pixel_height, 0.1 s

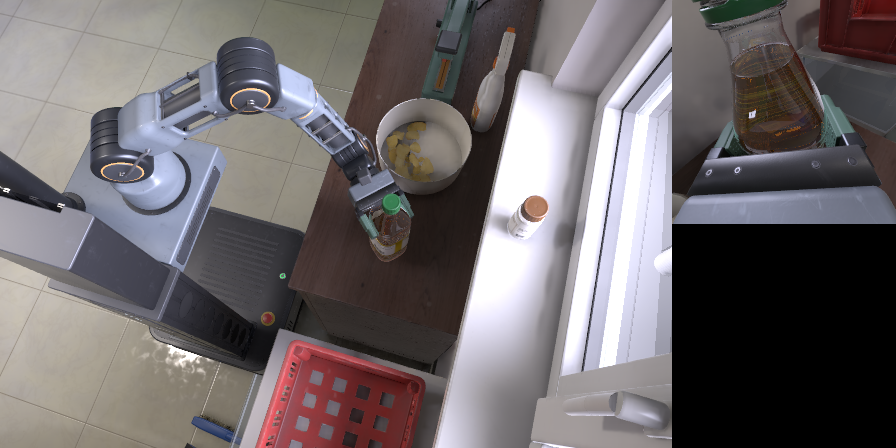R 39 1077 385, 46 18 -87, -88 0 -47, 78. Camera 1237, -7 94 34, 100 7 0

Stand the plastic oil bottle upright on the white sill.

R390219181500500500492
